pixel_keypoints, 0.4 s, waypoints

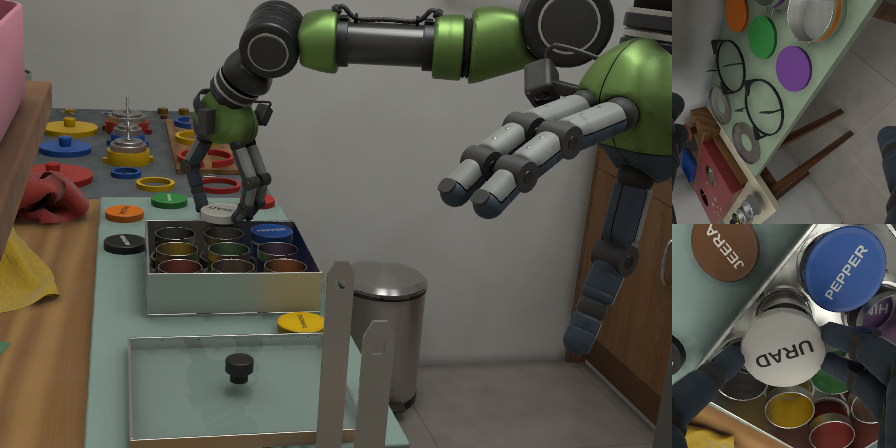R -148 -24 1244, -6 96 29, 85 20 -49, 50, tips 0 -35 145, 12 32 147, -12 32 147. L 111 23 523, -59 78 -21, 52 57 64, 126, tips 0 75 145, 12 -74 147, -12 -74 147. Base. Camera 457, 7 -95 -30

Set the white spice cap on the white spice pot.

R391365506372492503405505509t500515497i500488498m500488498 L811316498744657500642443501 B500499500
